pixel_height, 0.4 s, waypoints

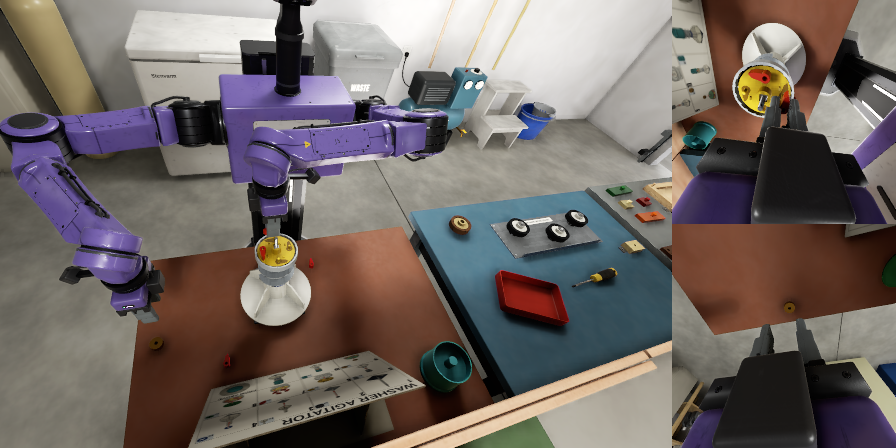R -295 647 279, 0 100 0, 27 0 -96, 34. L -65 549 442, 0 100 0, -28 0 96, 14. Base. Camera 829, 11 75 65, 99 -15 0

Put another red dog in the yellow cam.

R150307181 L271229271500500500498 B500500500
